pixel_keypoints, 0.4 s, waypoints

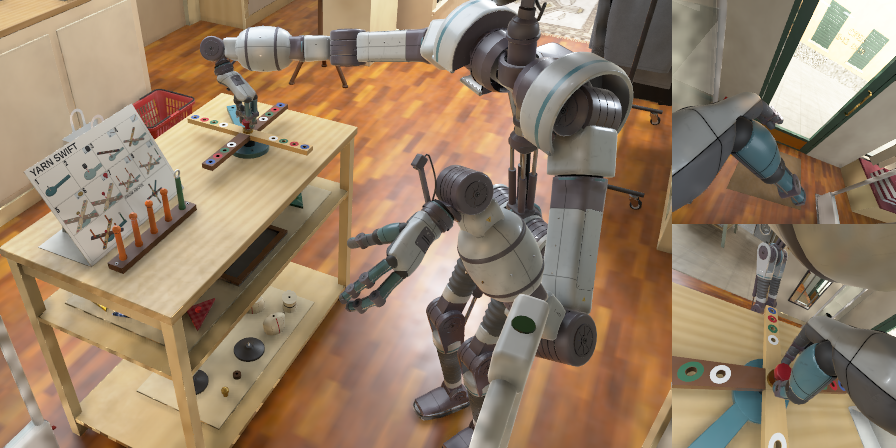R -300 -348 2225, 2 82 58, 66 43 -62, 16, tips 22 32 153, 23 83 155, 9 54 92. L 31 84 1210, -82 37 43, 8 -68 73, 119, tips 21 14 152, 30 -130 154, 6 -130 154. Base. Camera 1182, 1 -80 -61

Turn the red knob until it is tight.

R407295500410343498412347502t502523493i504475492m500500493 L573532500t500500500i500500500m500500500 B500500500
